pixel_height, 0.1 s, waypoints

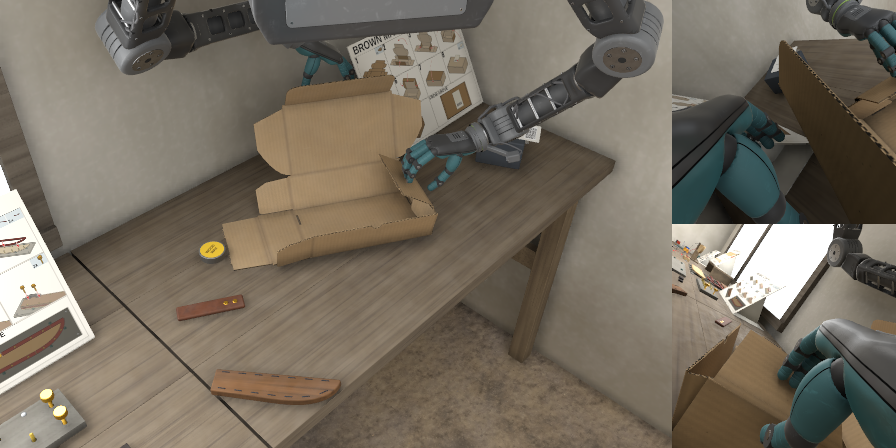R 196 867 1173, -52 84 -15, -81 -54 -22, 49, tips 15 15 124, 21 79 125, 4 78 125, -12 79 121. L -14 753 1357, 1 100 -4, -96 0 -28, 93, tips 15 7 124, 21 -101 125, 4 -101 125, -12 -102 122. Base. Camera 966, 1 65 76, 100 -1 0

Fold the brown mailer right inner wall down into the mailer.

R420181098500499500501t500500500i500500500m499500500r500500500 L325097195500500500501t500500500i500500500r500500500 B500501500
